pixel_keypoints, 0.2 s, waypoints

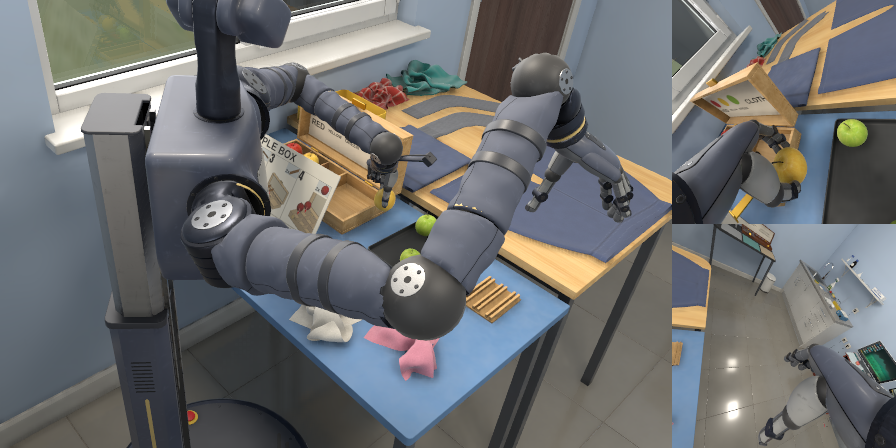R 343 -28 952, -7 80 60, 99 0 11, 96, tips 15 -12 123, 21 106 124, 4 106 125, -13 107 122, -28 104 102. L 126 -74 1664, -7 80 60, -11 59 -80, 48, tips 15 -15 124, 24 -79 125, 6 -78 125, -10 -43 56, -22 -42 51. Base. Camera 1061, 7 -80 -60

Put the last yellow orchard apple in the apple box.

R759362500 L540383512535452516536435508t501489499i500506500m500506499r500500500l501500500 B500500500
